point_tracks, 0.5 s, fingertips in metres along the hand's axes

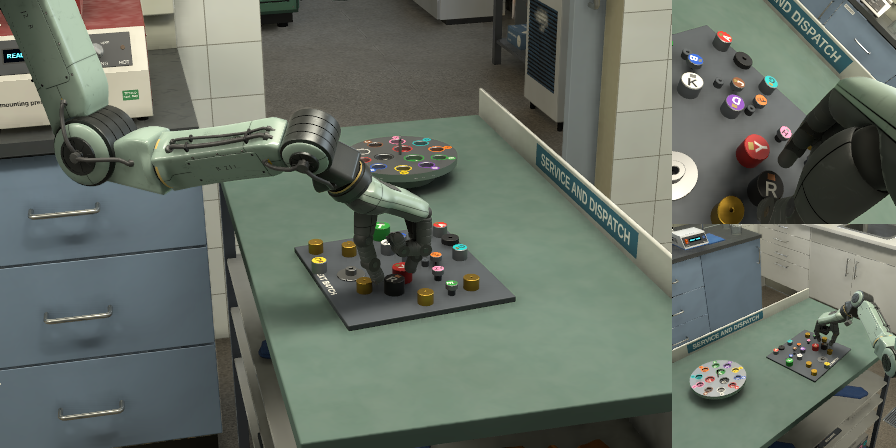R 85 63 1642, 8 91 41, 90 -24 37, 20, tips 19 29 149, 20 83 150, 8 52 90, -13 48 79. Base. Camera 1640, -3 -92 -39
0: (388.7, 190.4, 1.592)
1: (381.1, 269.2, 1.635)
2: (405.2, 262.2, 1.649)
3 thumb: (0.019, 0.029, 0.149)
4 index: (0.020, 0.083, 0.150)
5 middle: (0.008, 0.052, 0.090)
6 ring: (-0.013, 0.048, 0.079)
base: (0.000, 0.000, 0.000)

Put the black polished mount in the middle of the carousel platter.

0: (388.8, 200.4, 1.598)
1: (381.5, 278.7, 1.640)
2: (405.3, 271.6, 1.655)
3 thumb: (0.019, 0.029, 0.148)
5 middle: (0.008, 0.053, 0.090)
6 ring: (-0.014, 0.048, 0.079)
